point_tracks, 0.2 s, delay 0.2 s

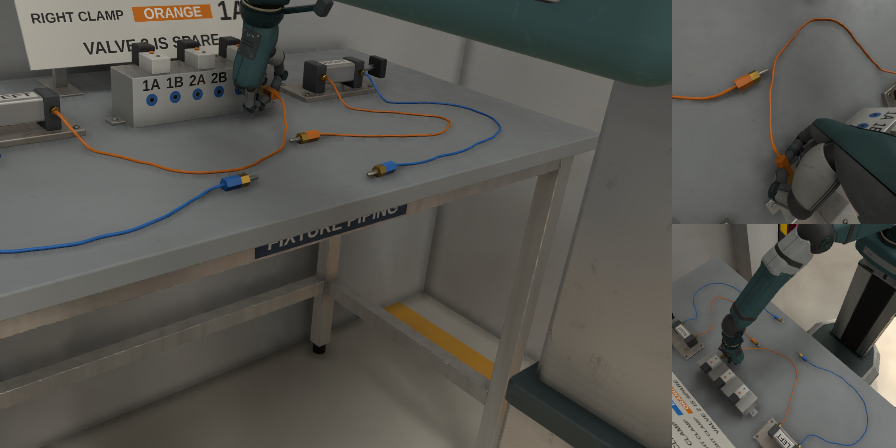R -104 -205 1157, 20 37 91, -58 79 -20, 2, tips 18 35 106, 18 59 107, 6 45 63. Camera 358, 9 -90 -43
0: (247.1, 51.6, 1.048)
1: (274.4, 90.1, 1.159)
2: (266.2, 100.6, 1.155)
3: (0.018, 0.035, 0.106)
4: (0.018, 0.059, 0.107)
5: (0.006, 0.045, 0.063)

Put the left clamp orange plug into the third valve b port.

0: (244.7, 50.2, 1.051)
1: (271.8, 89.1, 1.162)
2: (264.4, 98.5, 1.159)
3: (0.018, 0.043, 0.102)
4: (0.020, 0.050, 0.103)
